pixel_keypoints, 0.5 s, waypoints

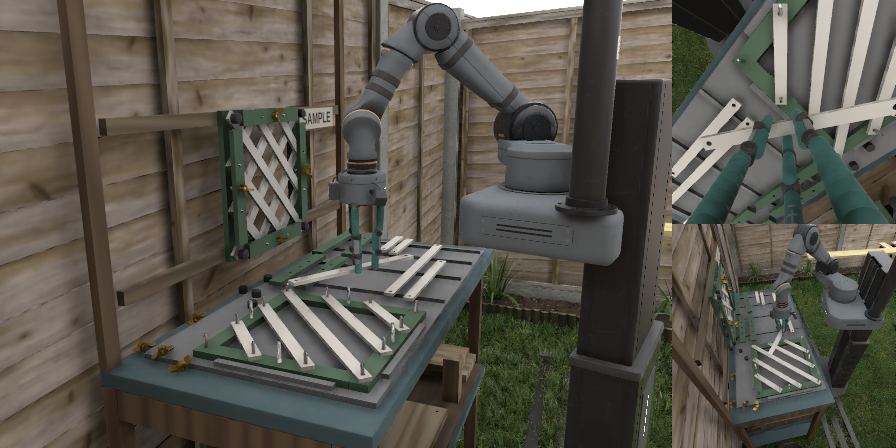R 59 86 1235, 2 97 22, -44 21 -87, 35. Base. Camera 476, -1 -97 -22

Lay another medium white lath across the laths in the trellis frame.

R481491449485574437479578462 B500500500
